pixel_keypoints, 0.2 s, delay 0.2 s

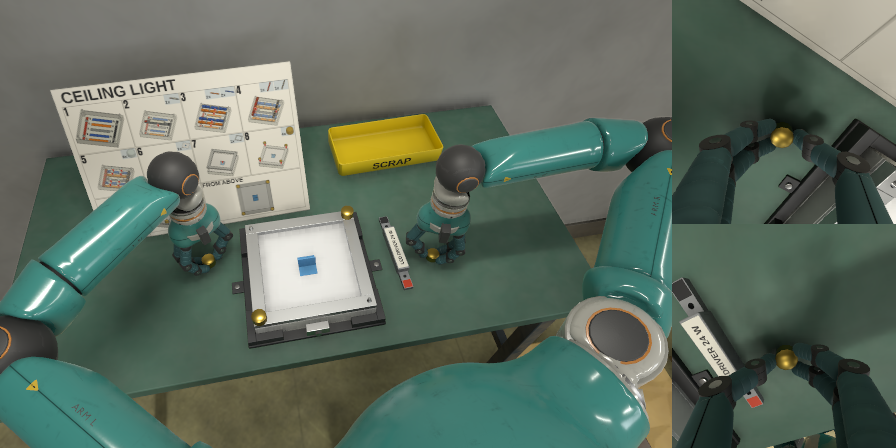R 186 55 845, 0 59 81, 99 11 -8, 15, tips 0 -16 145, 12 18 146, -12 16 146. L -243 66 837, -1 59 81, 77 -52 38, 16, tips 0 17 145, 12 -16 146, -12 -16 146. Base. Camera 738, 1 -59 -81

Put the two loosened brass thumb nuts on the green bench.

R607488505588543504600544505t500508497i500493498m500495498 L358497504378546500369555507t500492497i500507497m500505498
